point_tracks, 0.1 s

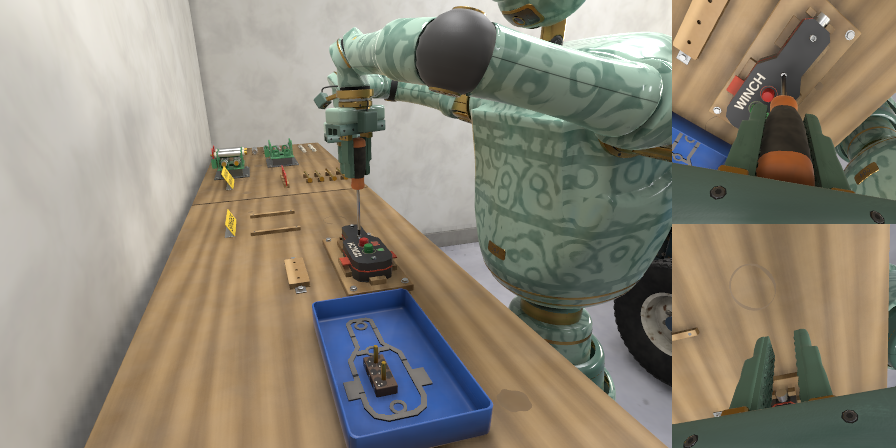R 33 -146 1020, 5 93 35, 98 -12 18, 18. L 42 -107 770, 5 94 34, 81 -24 54, 29. Base. Camera 375, -5 -93 -35
0: (345.4, 120.5, 0.977)
1: (340.3, 168.1, 1.016)
2: (354.5, 166.7, 1.023)
10: (354.4, 106.1, 0.729)
11: (365.7, 167.0, 0.783)
12: (346.6, 171.1, 0.757)
base: (0.000, 0.000, 0.000)

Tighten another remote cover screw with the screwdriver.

0: (345.4, 120.5, 0.977)
1: (340.3, 168.1, 1.016)
2: (354.4, 166.7, 1.023)
10: (355.1, 108.0, 0.730)
11: (362.0, 170.3, 0.773)
12: (352.1, 171.0, 0.771)
